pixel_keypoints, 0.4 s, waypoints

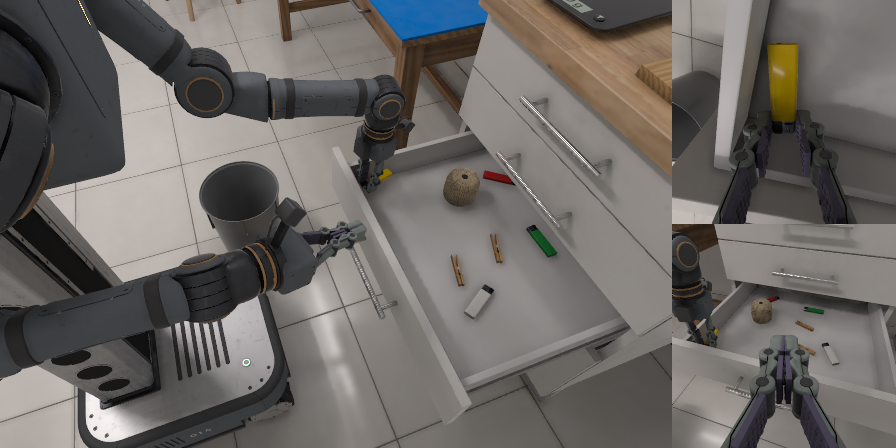R 25 12 619, 77 -27 58, 59 66 -47, 0. L 74 -101 970, -8 60 80, 60 67 -44, 22. Camera 1235, 0 -58 -81

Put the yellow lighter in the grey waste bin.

R448550500 L539322435534399437524385436
